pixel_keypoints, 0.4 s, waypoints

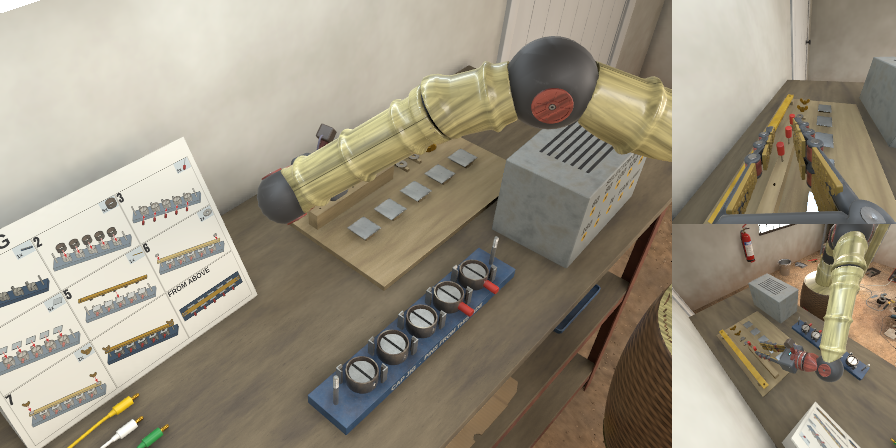R 34 -125 1260, 40 -30 86, 90 31 -31, 30. Base. Camera 1740, 0 -74 -67

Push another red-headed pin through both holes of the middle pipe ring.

R490424503503395503527405503 B500500500
